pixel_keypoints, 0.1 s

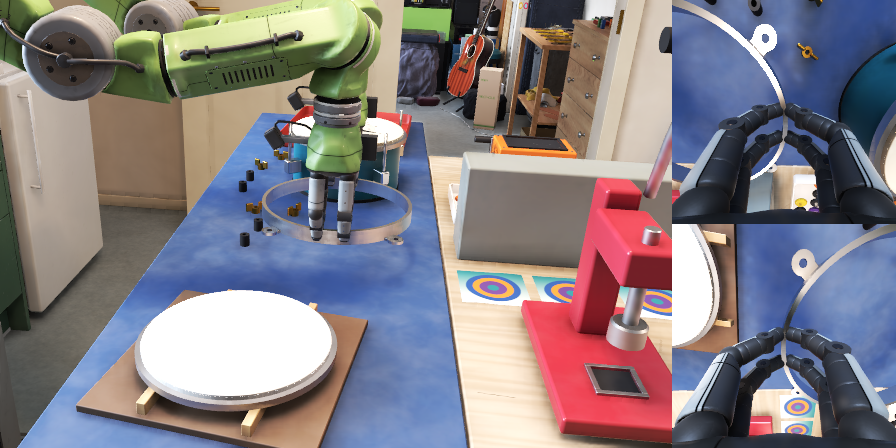R -7 8 914, -5 91 40, 7 -40 91, 0, tips 18 -5 145, 18 8 146, -18 8 146, -18 -6 145. L 10 -75 1110, -5 92 40, 8 -40 92, 0, tips 19 6 146, 18 -7 146, -18 -7 146, -18 6 146. Base. Camera 459, 4 -92 -40

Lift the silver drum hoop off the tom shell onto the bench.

R496423518492552518494542517t500531478i500457466m500458466r500540468 L507358514504460513503467513t500469478i500545464m500544464r500457463 B500500500
